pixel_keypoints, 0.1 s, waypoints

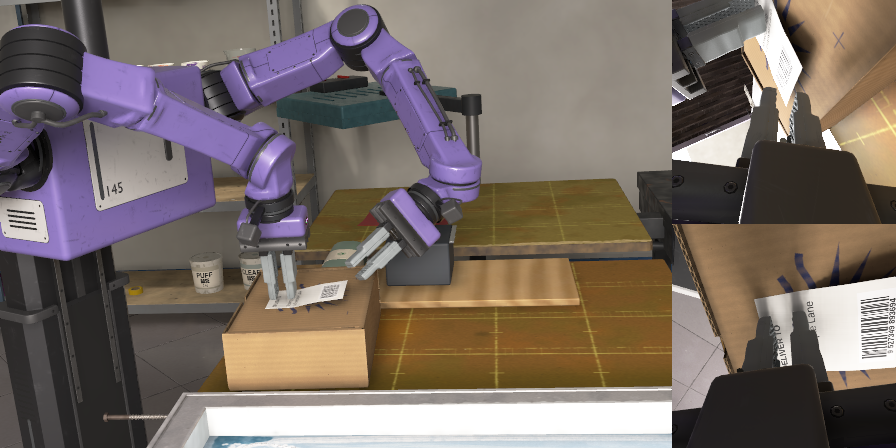R -79 94 1323, 10 90 43, 99 -5 -13, 16. L 35 62 1316, -70 65 -30, 63 76 15, 14. Base. Camera 527, -8 -96 -26

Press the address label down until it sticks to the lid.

R454473494450583496477582495 L596456518549545518536519518 B500500499
